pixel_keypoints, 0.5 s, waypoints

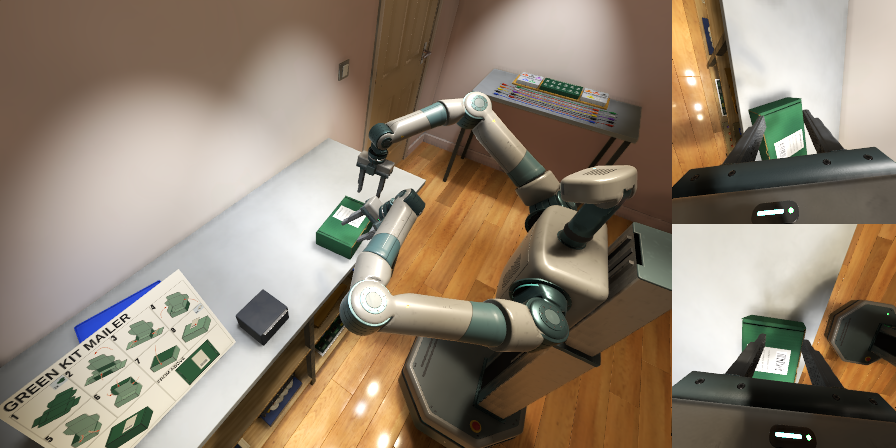R 131 -124 1263, -9 66 74, 87 42 -27, 67. L 59 21 1089, -56 30 77, -66 -72 -21, 70. Base. Camera 1845, 4 -68 -73

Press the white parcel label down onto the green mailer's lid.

R546402521529431521551445518 L539492500 B500499501
